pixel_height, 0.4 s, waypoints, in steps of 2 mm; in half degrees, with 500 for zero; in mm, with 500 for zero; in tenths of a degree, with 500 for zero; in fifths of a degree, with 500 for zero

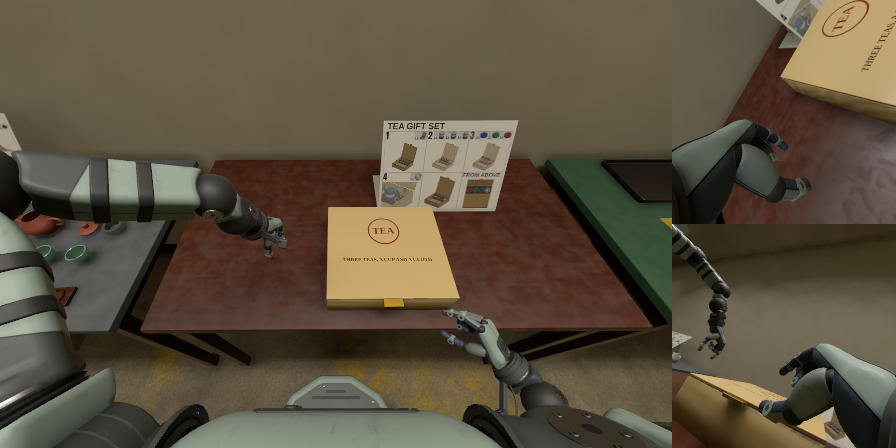R 236 555 151, -77 40 49, -5 -81 58, 26, tips 12 13 104, 13 65 105, 5 37 62, -8 34 55. L -155 541 334, -4 98 -22, -20 -22 -95, 30, tips 13 -10 104, 13 -69 105, 5 -36 62, -8 -34 55. Base. Head 0 53. Camera 1491, 0 80 60, 100 0 0

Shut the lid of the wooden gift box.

done
